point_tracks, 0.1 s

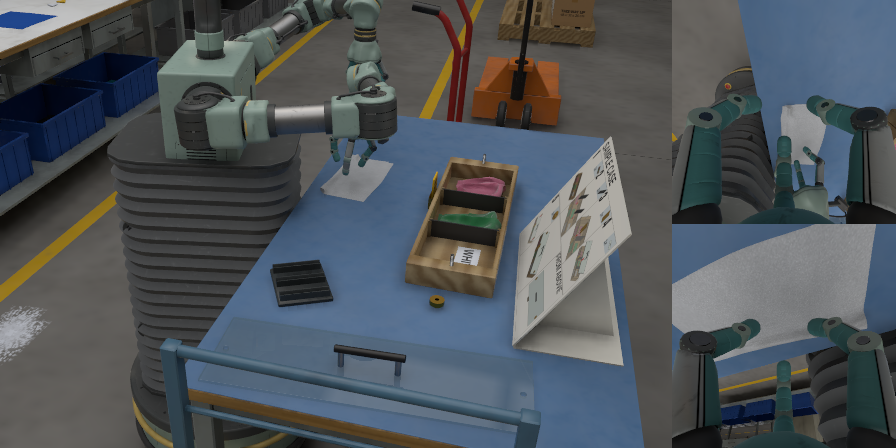R 33 -160 1871, -15 80 58, -93 8 -36, 58, tips 0 -37 147, 32 18 147, -32 18 147. L 76 -370 2005, -2 87 49, 98 -7 17, 55, tips 0 36 146, 31 -18 147, -31 -17 146. Base. Camera 831, 1 -87 -49
0: (355.2, 121.5, 1.802)
1: (361.0, 161.2, 1.885)
2: (333.6, 162.6, 1.858)
3: (0.000, -0.037, 0.147)
4: (0.032, 0.018, 0.147)
5: (-0.032, 0.018, 0.147)
10: (363.7, 48.9, 1.946)
11: (375.0, 90.7, 2.011)
12: (349.1, 91.8, 1.998)
13: (0.000, 0.036, 0.146)
14: (0.031, -0.018, 0.147)
15: (-0.031, -0.017, 0.146)
base: (0.000, 0.000, 0.000)

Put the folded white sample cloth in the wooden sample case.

0: (360.1, 122.6, 1.827)
1: (362.4, 160.8, 1.914)
2: (339.6, 165.6, 1.869)
3: (0.000, -0.036, 0.147)
10: (363.9, 48.3, 1.946)
11: (375.2, 90.0, 2.011)
12: (349.2, 91.1, 1.999)
13: (0.000, 0.035, 0.146)
14: (0.031, -0.018, 0.146)
